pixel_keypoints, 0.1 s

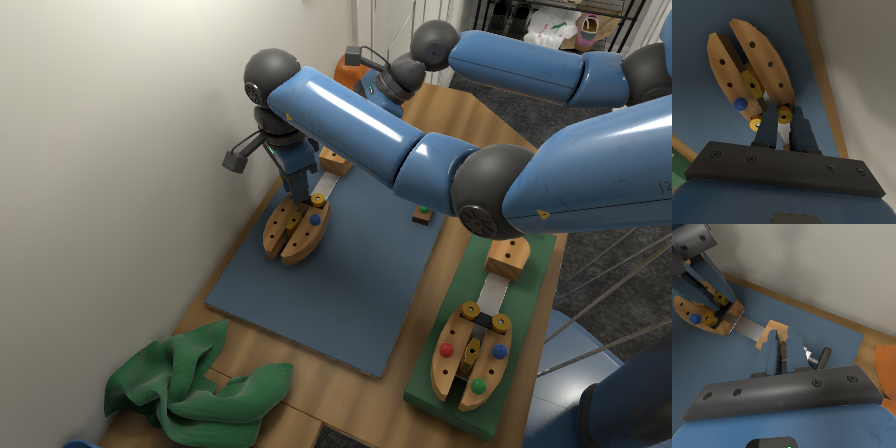R 7 -155 842, -65 53 54, -18 -80 57, 13. L -67 -59 786, 6 58 81, -50 -69 52, 20. Base. Camera 672, -6 -57 -82

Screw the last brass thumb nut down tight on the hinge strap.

R550304504504382504501362504 L450370501453431506467463496 B500500500
